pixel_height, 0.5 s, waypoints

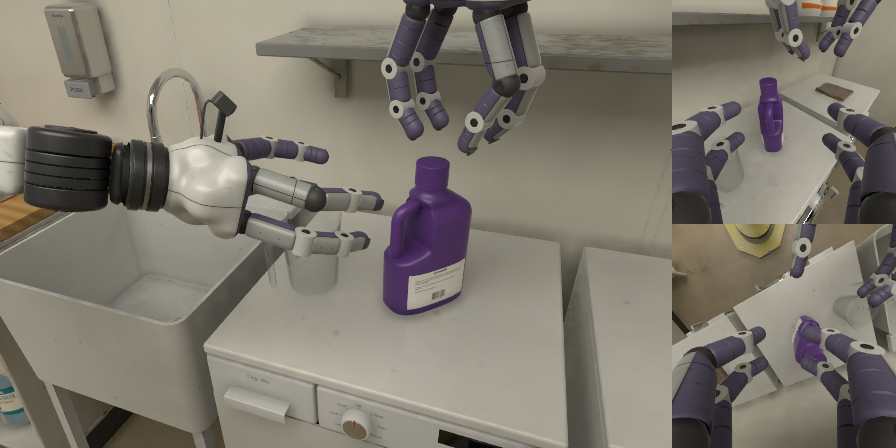R 154 203 632, 0 100 0, -69 0 73, 59, tips 29 -42 235, 29 42 235, -29 42 235, -29 -42 235. L -12 304 632, 86 31 40, 41 2 -91, 145, tips 29 85 235, 29 -85 235, -29 -85 235, -29 85 235. Camera 597, -1 49 87, 100 2 0

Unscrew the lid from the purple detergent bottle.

R439126374500510500501t500500500i500501500m500501500r500499500 L375204239515484468501t500500500i500500500m500500500r500500500
